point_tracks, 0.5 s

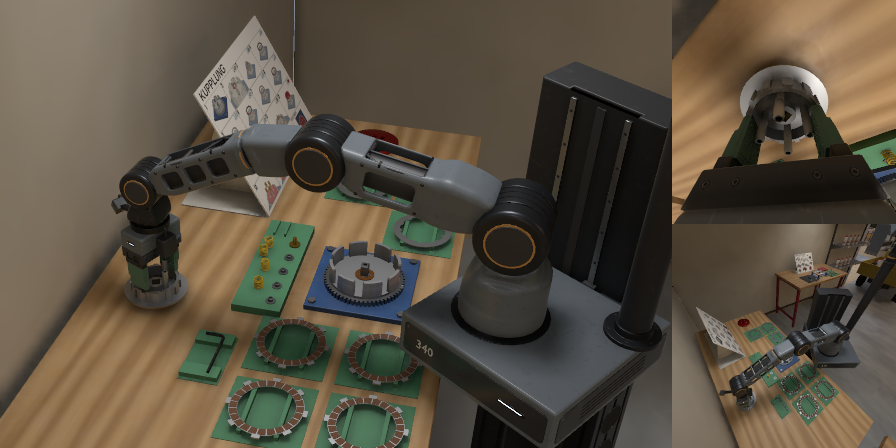R -329 85 1699, -3 83 56, 59 -44 68, 62. Base. Camera 1088, 4 -83 -56
0: (148.5, 214.8, 1.632)
1: (137.2, 280.6, 1.671)
2: (169.7, 259.4, 1.727)
base: (0.000, 0.000, 0.000)

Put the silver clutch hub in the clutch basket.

0: (200.8, 195.6, 1.621)
1: (189.3, 260.6, 1.665)
2: (219.0, 243.6, 1.711)
